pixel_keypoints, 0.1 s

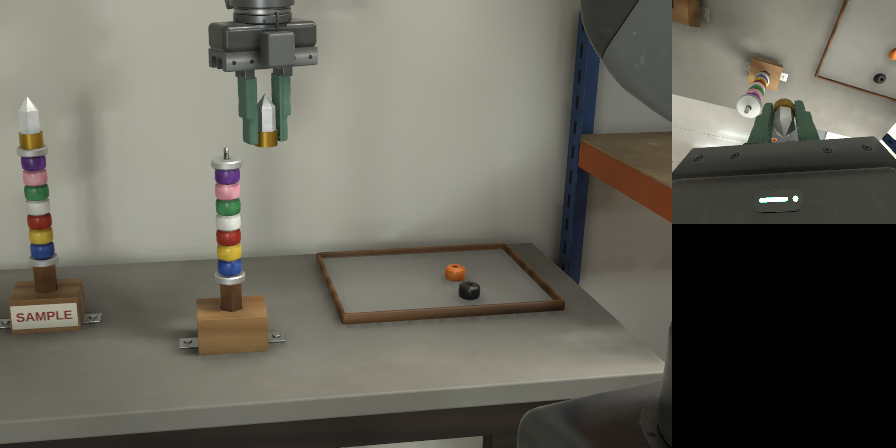R -80 -104 1028, 0 95 31, 86 -16 48, 26. Camera 465, 0 -95 -31

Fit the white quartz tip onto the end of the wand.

R400183469395353474411349464
